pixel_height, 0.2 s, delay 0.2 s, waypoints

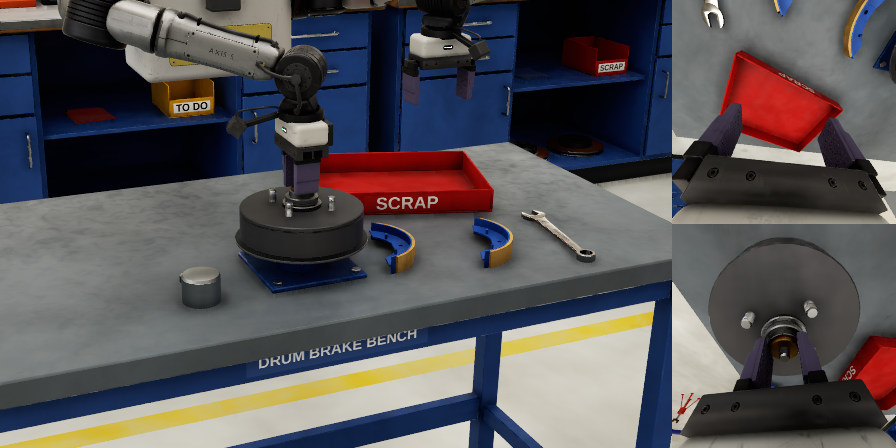R -47 536 1566, 0 100 0, -40 0 92, 33. L 185 454 1812, 0 100 0, -91 0 -41, 94. Base. Camera 682, 1 36 93, 100 -1 0

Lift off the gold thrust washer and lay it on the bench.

R293157184500499500490 L437093227 B500501500
